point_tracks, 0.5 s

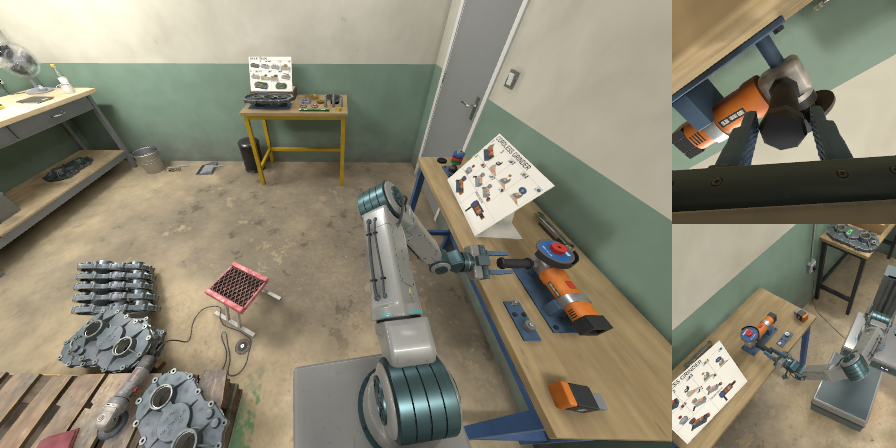R 567 131 764, 100 2 -3, 3 -95 31, 48. Base. Camera 704, 0 -72 -70
0: (468.1, 261.1, 0.767)
1: (506.5, 272.5, 0.753)
2: (502.4, 252.0, 0.775)
base: (0.000, 0.000, 0.000)

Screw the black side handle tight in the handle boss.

0: (468.1, 261.0, 0.767)
1: (505.7, 268.3, 0.758)
2: (503.3, 255.9, 0.770)
